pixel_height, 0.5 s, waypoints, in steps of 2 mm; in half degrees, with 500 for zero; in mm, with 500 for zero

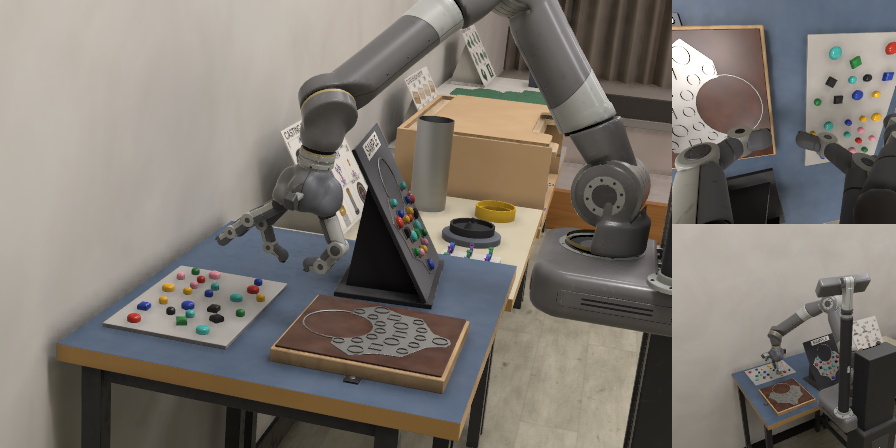R -26 568 1627, -13 99 5, -92 -14 37, 28, tips 0 -27 158, 30 124 157, 0 25 160, -30 124 157. Camera 1525, 2 29 96, 100 -8 0

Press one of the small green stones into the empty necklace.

R279264475500455500497t500502499i500500501m500499501r500500501
